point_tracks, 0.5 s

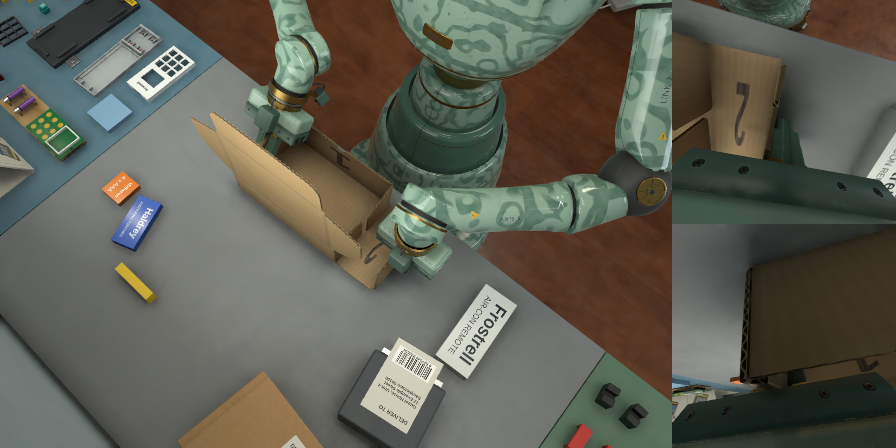R -136 -116 1045, -40 75 53, 77 59 -26, 9. L 120 69 983, -1 41 91, 75 60 -26, 0. Base. Camera 935, 1 -41 -91
0: (282.9, 102.0, 0.981)
1: (254.1, 154.5, 1.048)
2: (265.7, 163.4, 1.041)
10: (414.6, 236.7, 0.873)
11: (409.8, 267.4, 0.980)
12: (400.6, 260.1, 0.985)
base: (0.000, 0.000, 0.000)

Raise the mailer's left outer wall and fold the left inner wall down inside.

0: (284.3, 104.3, 0.987)
1: (256.5, 158.2, 1.051)
2: (264.5, 164.4, 1.046)
10: (436.1, 247.5, 0.847)
11: (405.8, 258.2, 0.962)
12: (397.5, 249.5, 0.959)
base: (0.000, 0.000, -0.001)
